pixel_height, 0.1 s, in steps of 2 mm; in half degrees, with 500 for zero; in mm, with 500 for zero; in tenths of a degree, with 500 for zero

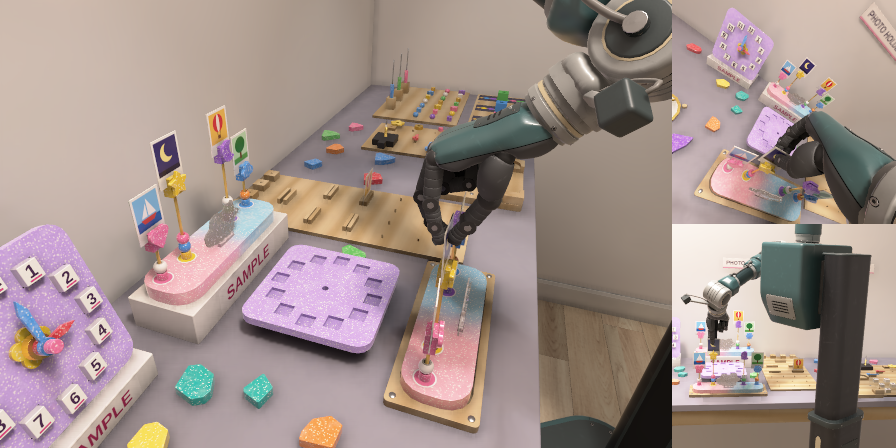R 117 244 390, -9 100 2, -91 -9 39, 0, tips 15 40 124, 23 53 125, 7 53 125, -10 43 56, -22 41 51. Base. Camera 1255, 0 52 86, 100 -1 0

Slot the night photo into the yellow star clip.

R448230506500500500501t500498500i500502500m500502500r500499500l501499501
